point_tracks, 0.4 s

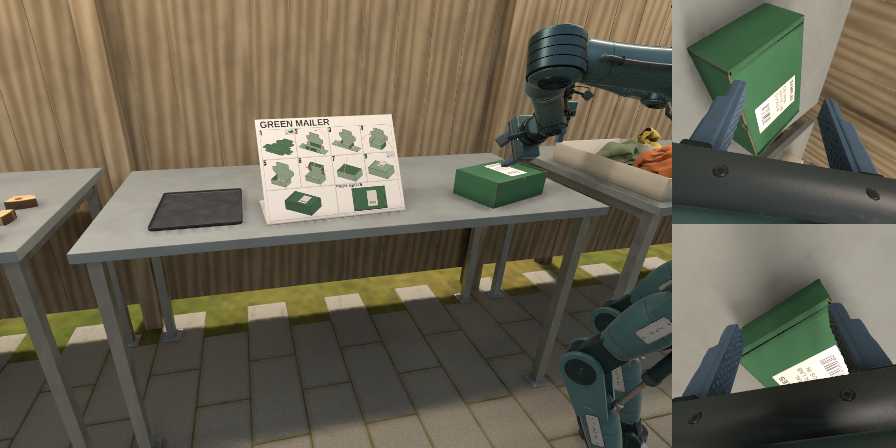R 721 -295 1344, -2 91 42, 19 42 -89, 70. L 474 -203 1129, -10 18 98, -6 -98 18, 60. Base. Camera 475, 1 -91 -42
0: (559.4, 97.8, 1.293)
1: (541.6, 132.1, 1.384)
2: (559.6, 138.1, 1.304)
10: (527.9, 133.9, 1.012)
11: (501.5, 137.5, 1.136)
12: (505.4, 164.6, 1.122)
base: (0.000, 0.000, 0.000)

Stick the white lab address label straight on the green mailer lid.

0: (559.2, 98.2, 1.294)
1: (541.4, 132.5, 1.385)
2: (559.4, 138.5, 1.304)
10: (527.3, 129.2, 0.999)
11: (500.6, 133.4, 1.123)
12: (504.6, 160.8, 1.109)
